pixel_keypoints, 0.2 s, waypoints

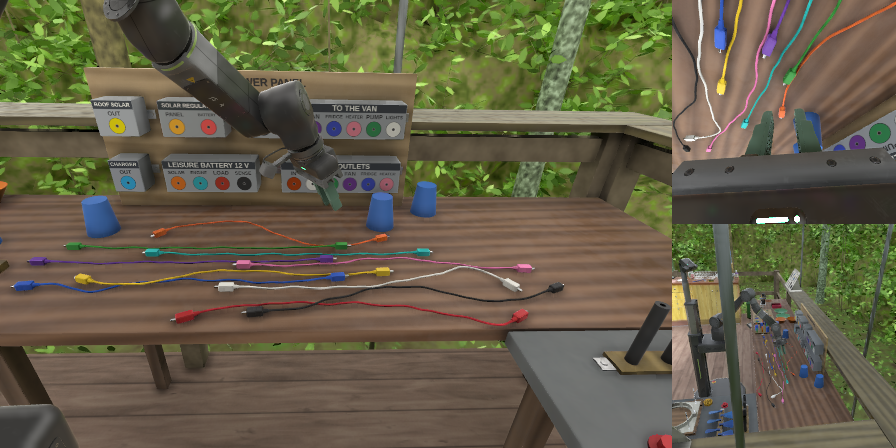R -10 -49 759, 33 70 64, -58 -38 72, 24. Base. Camera 443, 2 -89 -46

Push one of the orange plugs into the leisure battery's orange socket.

R494411553519479546508469546
